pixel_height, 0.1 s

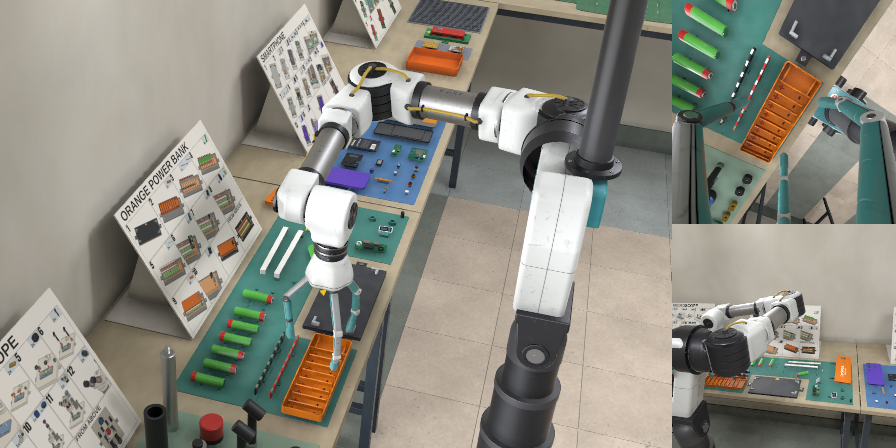R 46 1144 1344, 1 100 1, 96 0 -27, 118, tips 0 -67 200, 56 32 201, -56 32 201. Base. Camera 1227, 3 55 84, 100 -6 0

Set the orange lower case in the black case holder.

R325361051499500501507t500497499i503502499m497502499 B500500500
